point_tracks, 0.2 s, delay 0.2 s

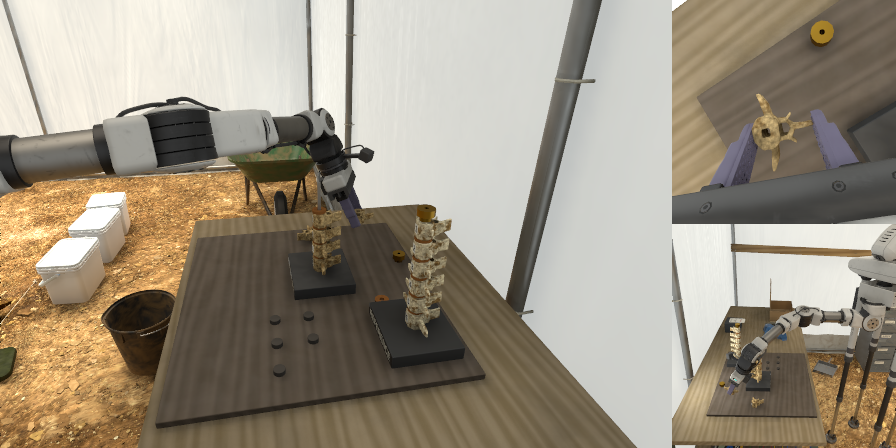R 47 -18 972, 40 85 35, -16 44 -88, 53. Base. Camera 502, 0 -89 -45
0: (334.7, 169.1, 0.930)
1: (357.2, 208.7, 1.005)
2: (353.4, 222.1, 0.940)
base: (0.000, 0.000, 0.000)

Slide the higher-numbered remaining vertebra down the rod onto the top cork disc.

0: (332.0, 155.8, 0.893)
1: (350.8, 196.1, 0.977)
2: (356.2, 207.3, 0.920)
